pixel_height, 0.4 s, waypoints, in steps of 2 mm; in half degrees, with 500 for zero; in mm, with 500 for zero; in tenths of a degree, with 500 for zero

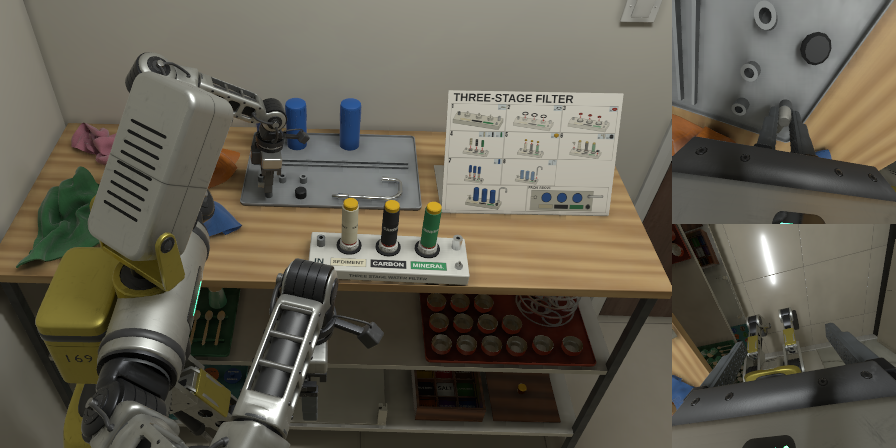R -26 825 532, 0 100 0, -1 0 -100, 110. L -160 1048 1239, -10 99 -2, 18 -1 -98, 17. Base. Camera 1938, 1 69 72, 100 -1 0

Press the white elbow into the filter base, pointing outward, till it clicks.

R311376556 L267181449500500500483 B500500500
